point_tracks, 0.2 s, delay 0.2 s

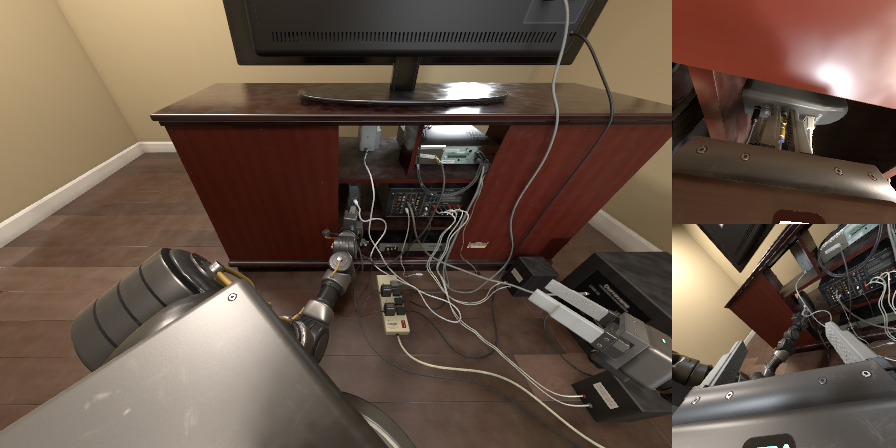R 345 112 362, -52 -51 69, 79 4 62, 110. L 68 -52 908, 18 -64 75, 3 -76 -65, 11. Head 45 41. Camera 812, 0 -75 -66
0: (661.4, 362.2, 0.279)
1: (539.8, 299.5, 0.322)
2: (555.9, 286.8, 0.402)
10: (347.9, 229.6, 0.817)
11: (352.2, 207.0, 0.897)
12: (351.6, 213.1, 0.918)
head: (0.780, 0.722)

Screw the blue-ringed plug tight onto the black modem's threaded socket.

0: (661.5, 362.3, 0.279)
1: (539.8, 299.6, 0.322)
2: (556.0, 286.9, 0.402)
10: (348.7, 226.8, 0.808)
11: (353.8, 205.0, 0.892)
12: (350.3, 214.2, 0.919)
head: (0.782, 0.721)
